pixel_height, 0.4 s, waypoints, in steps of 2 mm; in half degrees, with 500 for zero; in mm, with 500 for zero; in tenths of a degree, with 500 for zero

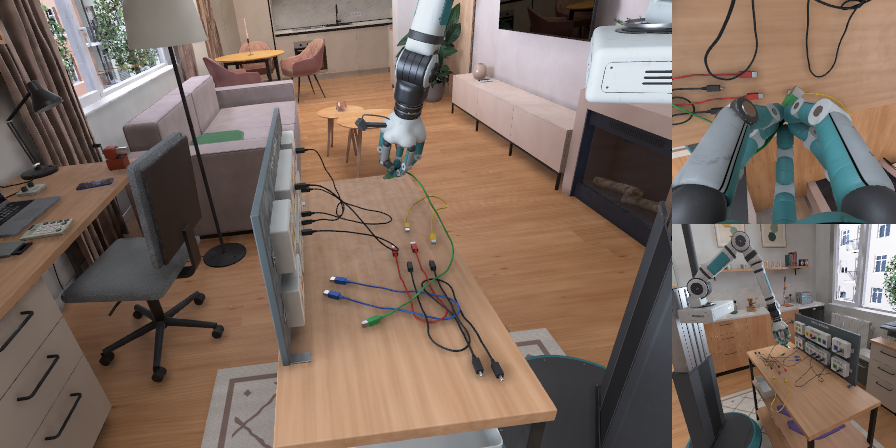R 112 378 940, -15 95 27, 79 -4 61, 9, tips 0 -12 146, 10 -3 145, 7 10 145, -7 12 146, -12 -5 147. Base. Camera 1410, -4 48 87, 100 9 0

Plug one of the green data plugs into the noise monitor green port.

R381164510481494517491t500501499i497501498m498498498r501496498l504502498 B500500500
